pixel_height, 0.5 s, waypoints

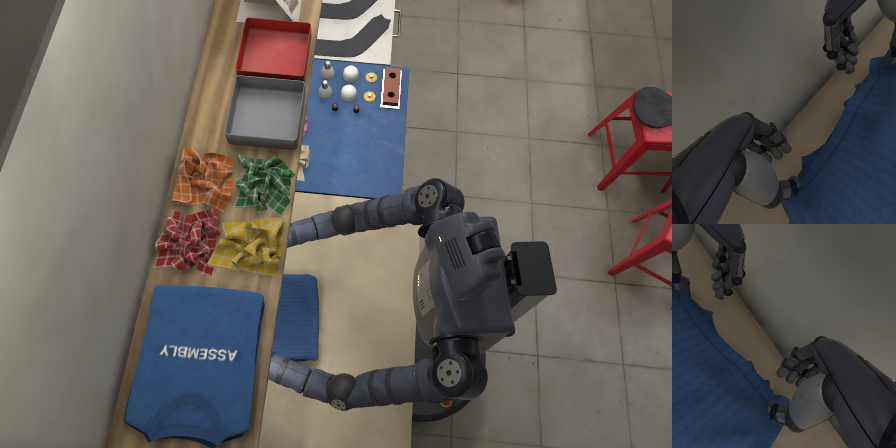R -352 1737 533, -10 99 -4, -93 -11 -35, 32, tips 15 23 124, 21 70 125, 4 70 125, -13 70 121, -28 72 109. L -359 1738 351, -10 99 4, 91 11 -40, 31, tips 15 -24 124, 21 -70 125, 4 -70 126, -13 -70 121, -27 -72 109. Base. Camera 1784, 1 92 39, 100 -1 0

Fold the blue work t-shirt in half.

R213283050496500511501t500500500i501500500m500500500r500500500l500500500 L206340048505500511501t500500501i500500500m500499500r500500500l499500501 B500500500
